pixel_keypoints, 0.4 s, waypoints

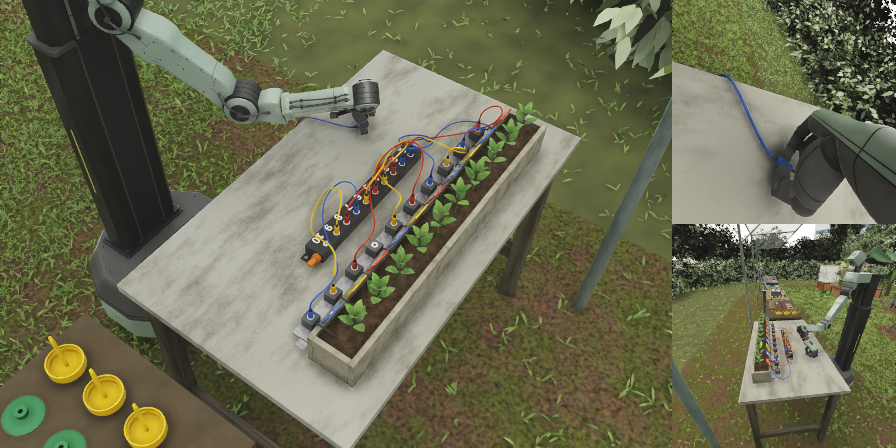R 82 -295 2140, 16 61 78, -13 -77 63, 0, tips 23 42 129, 25 67 130, 8 54 76, -13 51 67. Base. Camera 2270, 0 -63 -77

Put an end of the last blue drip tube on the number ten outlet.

R522311502526359502525353502t502510496i501491495m500500500r500499500 B500500500
